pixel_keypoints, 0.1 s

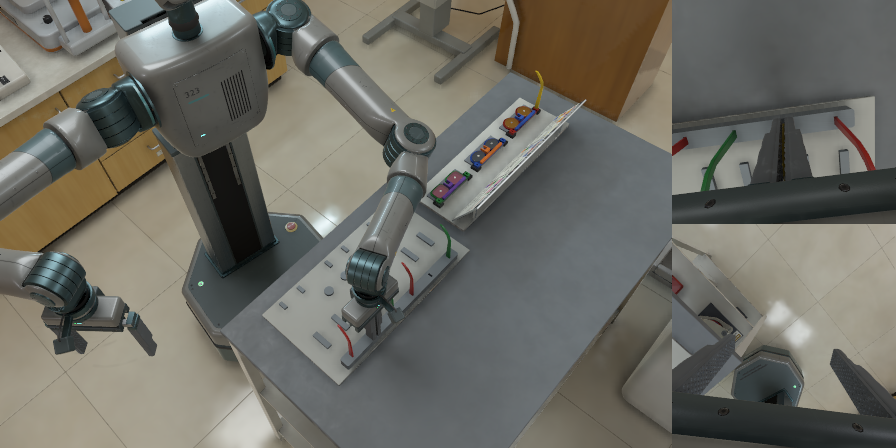R -420 235 1159, 7 57 82, -100 -1 9, 128. L 85 245 1379, 9 60 80, -69 61 -38, 4. Base. Camera 1316, -7 -58 -81

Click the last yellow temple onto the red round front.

R256640500 L534618498534661499539653497 B500500500
